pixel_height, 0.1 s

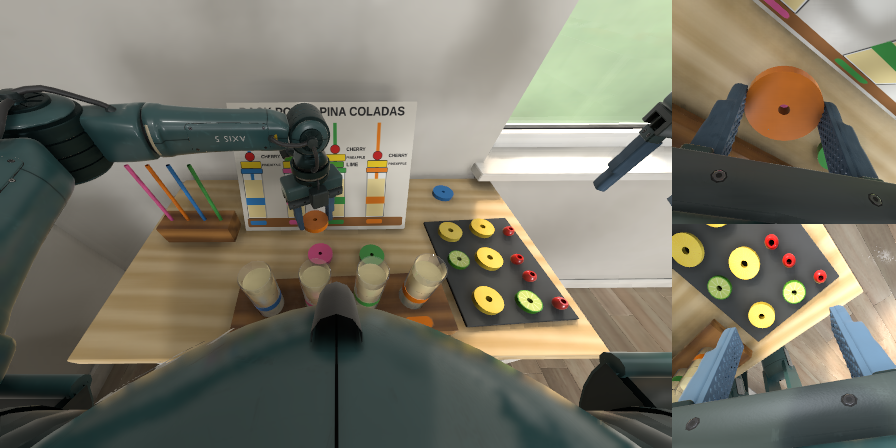R 413 200 230, 0 100 0, 90 0 -43, 72. L -47 381 335, -1 100 -1, 90 1 43, 58. Base. Head 0 50. Camera 470, 0 77 64, 100 0 0

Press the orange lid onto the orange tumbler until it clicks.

R643188270 L336213106500500499490 B500500500
